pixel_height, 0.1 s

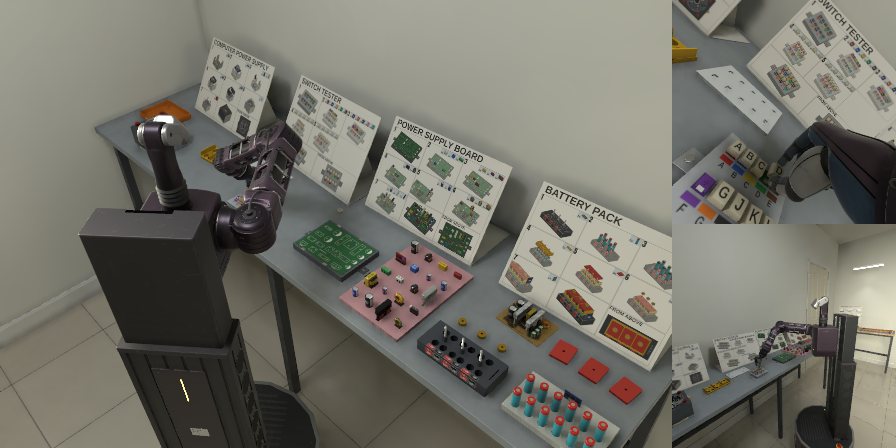R -322 1155 1589, 1 100 1, 73 -2 68, 5, tips 12 27 104, 13 52 105, 5 37 60, -8 34 54, -18 33 48. Base. Camera 1210, -4 64 77, 100 6 0

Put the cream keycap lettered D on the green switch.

R258191051500500500497t500503500i500499499m500500500r500500500l501500501 B500500500
